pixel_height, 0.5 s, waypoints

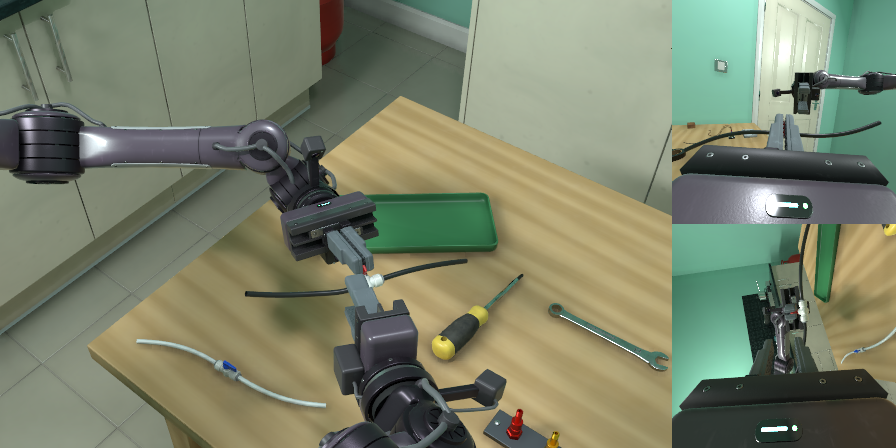R 11 629 519, -25 19 95, -1 98 -20, 30. L 16 662 605, 38 -28 -88, -92 -1 -39, 3. Camera 885, -1 71 71, 100 2 0

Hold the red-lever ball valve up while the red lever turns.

R383303234537502510500 L380241253475495492497
